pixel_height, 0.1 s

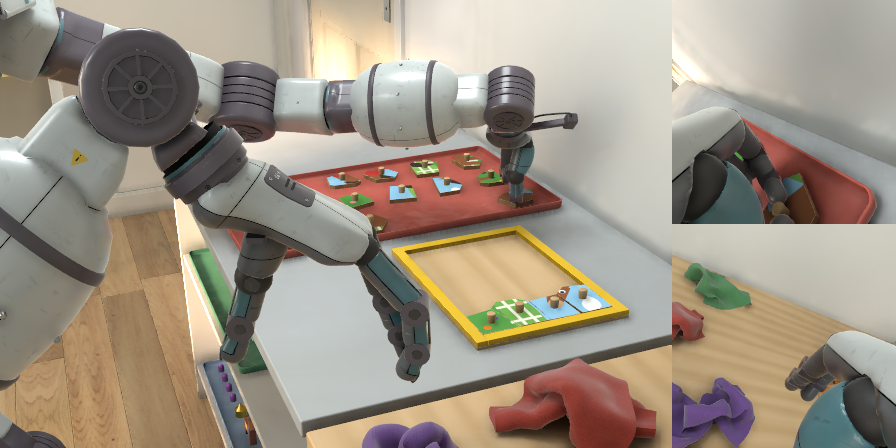R -30 391 636, 0 100 0, 99 0 -12, 119, tips 21 -14 152, 30 130 154, 6 130 155. L 299 643 1538, 1 100 3, -14 3 -99, 3, tips 24 -40 133, 27 -72 135, 9 -55 93. Base. Camera 654, -2 41 91, 100 4 0

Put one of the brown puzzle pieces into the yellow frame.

R319345263 L515196010500500500499t500499500i500500501m500500500 B500500500
